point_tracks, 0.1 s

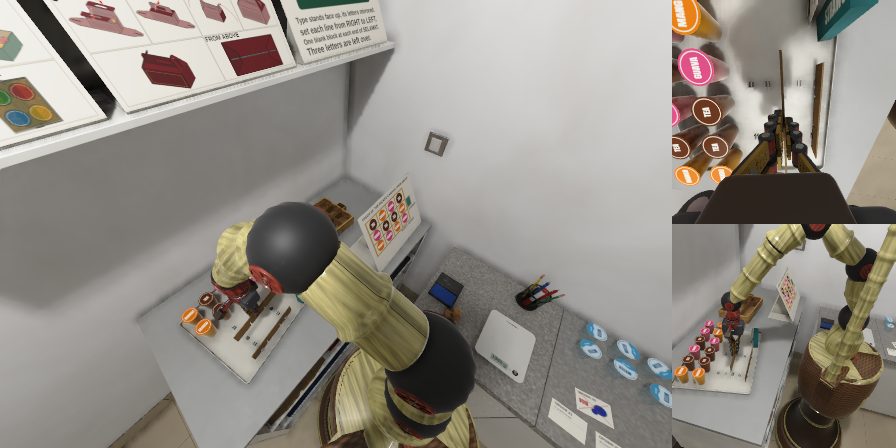R -291 314 806, -1 65 76, 87 39 -32, 2. Base. Camera 1747, 1 -66 -75
0: (244.4, 296.9, 0.716)
1: (251.9, 308.8, 0.810)
2: (256.4, 311.9, 0.803)
base: (0.000, 0.000, 0.000)

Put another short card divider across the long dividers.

0: (248.7, 283.1, 0.701)
1: (255.8, 297.2, 0.794)
2: (260.4, 299.7, 0.789)
